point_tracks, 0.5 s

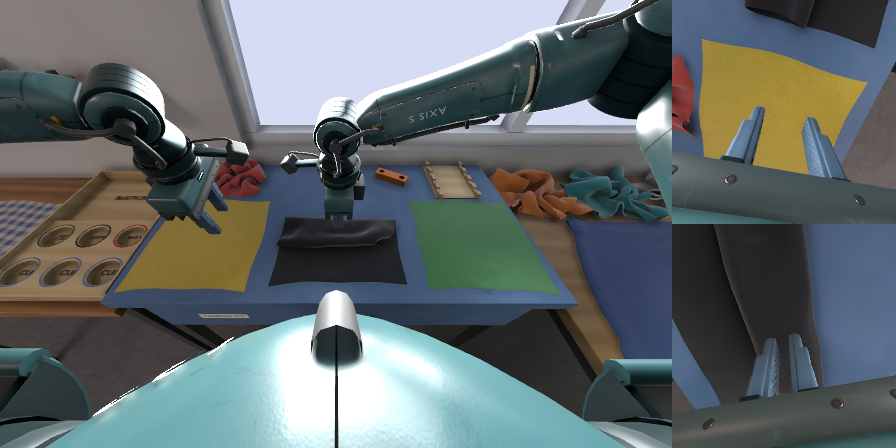R 5 -11 475, 0 57 82, 0 -82 57, 12. L -218 -13 410, -1 52 85, -1 85 -52, 40. Base. Head 0 49. Camera 1209, 0 -66 -75
0: (337.7, 176.1, 0.377)
1: (337.3, 224.3, 0.466)
2: (337.1, 212.0, 0.485)
10: (176.8, 167.9, 0.308)
11: (211.0, 230.1, 0.395)
12: (220.3, 202.8, 0.426)
base: (0.000, 0.000, 0.000)
head: (0.002, 0.851)

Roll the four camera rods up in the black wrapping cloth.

0: (337.3, 164.2, 0.388)
1: (337.1, 217.8, 0.468)
2: (337.0, 207.0, 0.489)
10: (176.9, 168.1, 0.308)
11: (211.1, 230.3, 0.395)
12: (220.4, 202.9, 0.426)
